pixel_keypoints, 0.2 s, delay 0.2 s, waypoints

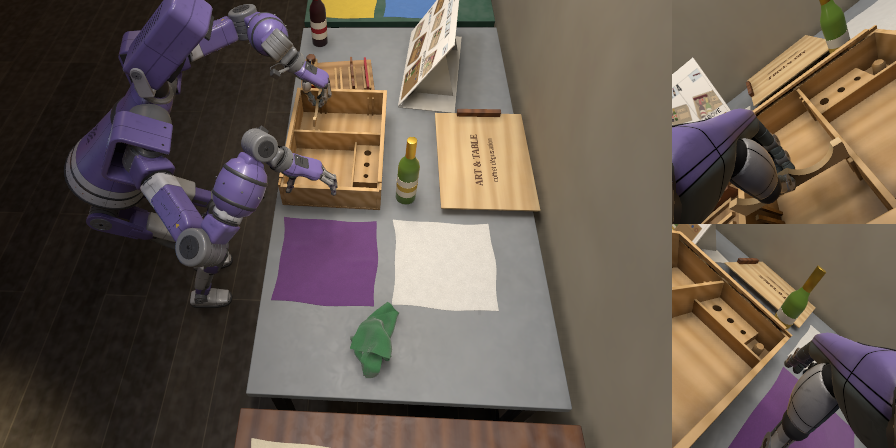R -69 -100 1343, 5 56 83, 99 -11 2, 96, tips 15 -12 123, 21 106 124, 4 106 125, -13 107 122. L -57 -380 1559, 4 56 83, -99 -6 9, 2, tips 14 -37 124, 21 -54 125, 6 -54 126, -12 -48 122. Base. Camera 1202, -4 -56 -83

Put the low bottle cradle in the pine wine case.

R470399500 L477273502479320501483320501t505475489i499516493m499512493r500499500
